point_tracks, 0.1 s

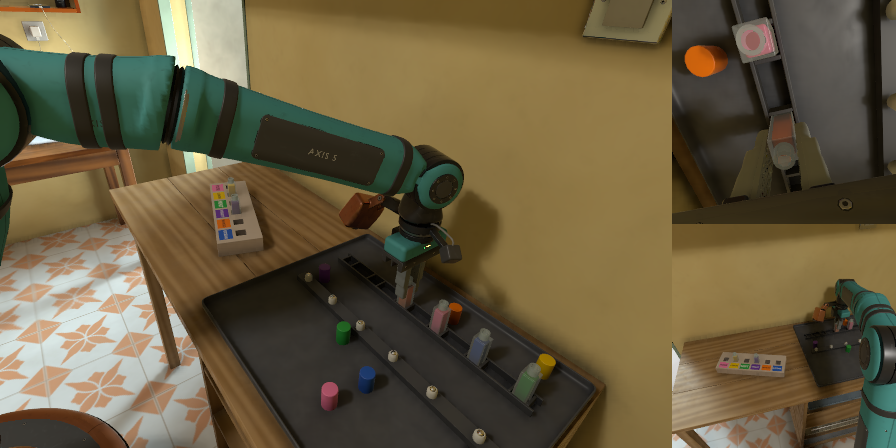R 133 119 702, -5 86 51, -79 28 -55, 21. Camera 1278, 5 -86 -51
0: (416.4, 232.4, 0.641)
1: (413.6, 282.7, 0.714)
2: (398.5, 291.0, 0.691)

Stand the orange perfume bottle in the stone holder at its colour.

0: (416.9, 229.8, 0.638)
1: (413.2, 281.0, 0.710)
2: (399.7, 288.3, 0.690)
